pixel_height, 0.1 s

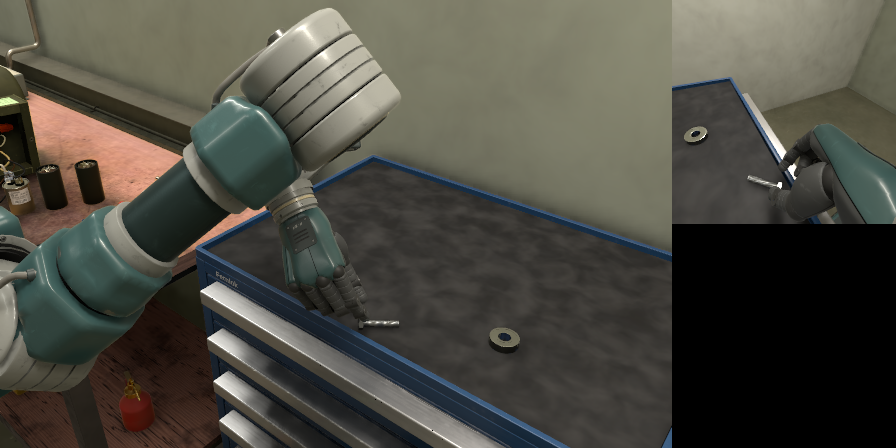R 29 488 628, 51 86 2, 3 0 -100, 11, tips 15 29 124, 15 64 125, 6 44 75, -10 40 66, -21 39 60. Camera 529, 0 51 86, 100 1 0

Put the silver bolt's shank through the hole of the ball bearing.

R361304039500500500501t500500500i499501501m500500500r500500500l500500500
